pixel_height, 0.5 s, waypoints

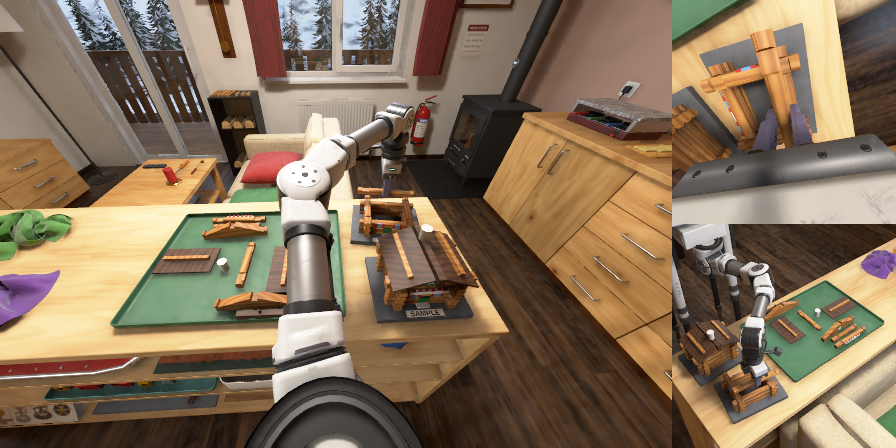R 162 408 615, -1 100 -1, 12 1 99, 19. Base. Camera 529, 0 67 74, 100 0 0

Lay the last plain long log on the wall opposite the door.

R387193103501499500492 B500500500
